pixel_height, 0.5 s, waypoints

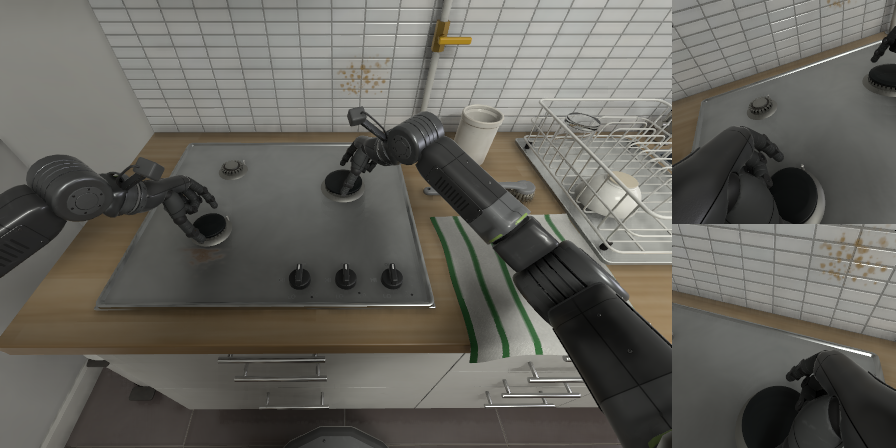R 20 431 545, -52 86 0, 0 0 100, 63, tips 15 -6 124, 15 100 125, 6 44 74, -10 40 66, -22 40 59. L -258 433 406, 40 92 0, 0 0 -100, 52, tips 15 -1 125, 15 -93 125, 6 -43 74, -10 -40 66, -22 -39 60. Base. Head 0 45. Camera 654, 0 74 67, 100 0 0

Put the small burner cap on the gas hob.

R345153281500500499500t500500500i500501500m500500499r500500500l500499501 L195194286501500502500t500500500i500500500m500500500r500500500l500500500 B500500500
